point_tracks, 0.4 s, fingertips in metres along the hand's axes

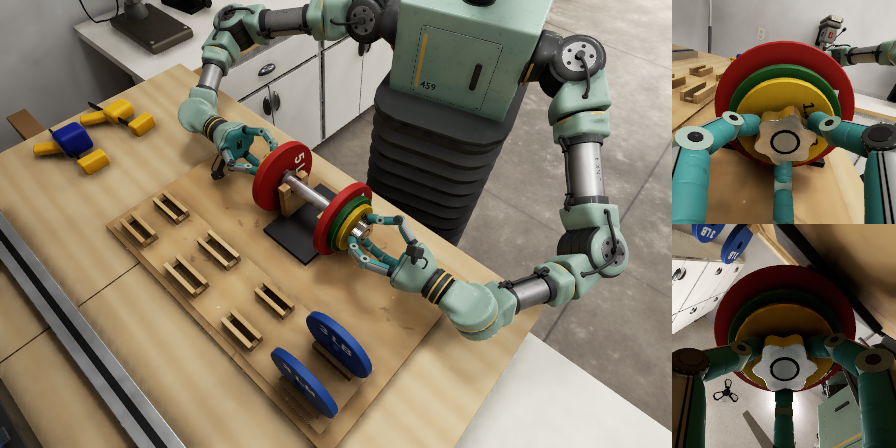R -147 -126 874, 75 54 -38, 64 -46 61, 45, tips 0 -30 146, 27 15 146, -27 16 146. L 53 20 773, -75 -54 38, 48 -84 -24, 45, tips 0 32 146, 25 -17 146, -25 -16 146. Base. Camera 738, 1 -59 -81
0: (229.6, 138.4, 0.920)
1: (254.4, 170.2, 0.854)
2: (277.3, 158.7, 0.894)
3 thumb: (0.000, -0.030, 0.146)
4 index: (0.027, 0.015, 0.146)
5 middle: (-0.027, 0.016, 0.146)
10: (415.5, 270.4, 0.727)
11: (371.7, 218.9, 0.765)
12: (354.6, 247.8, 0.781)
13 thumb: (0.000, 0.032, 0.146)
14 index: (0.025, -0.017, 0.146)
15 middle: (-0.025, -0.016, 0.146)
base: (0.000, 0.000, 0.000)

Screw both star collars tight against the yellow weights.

0: (229.3, 137.1, 0.921)
1: (253.0, 166.4, 0.848)
2: (277.8, 159.7, 0.902)
3 thumb: (0.000, -0.035, 0.146)
4 index: (0.031, 0.018, 0.146)
5 middle: (-0.031, 0.018, 0.147)
10: (417.6, 271.0, 0.725)
11: (373.5, 217.6, 0.756)
12: (357.7, 248.9, 0.788)
13 thumb: (0.000, 0.037, 0.146)
14 index: (0.029, -0.019, 0.147)
15 middle: (-0.029, -0.018, 0.147)
